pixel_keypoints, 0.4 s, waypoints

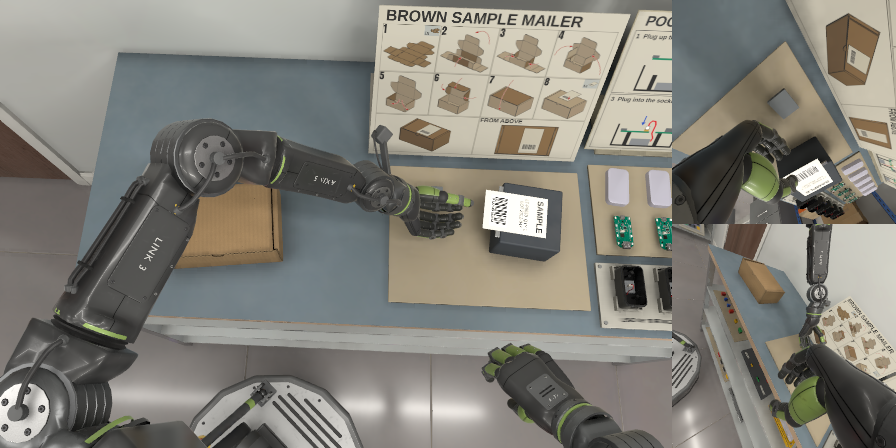R 245 241 786, 0 31 95, -53 -81 26, 32, tips 15 23 125, 21 70 126, 4 70 125, -12 71 122, -27 73 109. L 226 -32 980, 99 7 15, 16 -27 -95, 31, tips 15 -24 124, 21 -70 125, 4 -70 125, -12 -70 122, -27 -72 109. Base. Camera 1014, 0 -31 -95

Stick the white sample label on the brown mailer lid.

R693742501675766501656723500i500500500r500500500l499500500 L575466505643468508633480503t500498500i500503500m500502500r500503500l500502500 B500500500
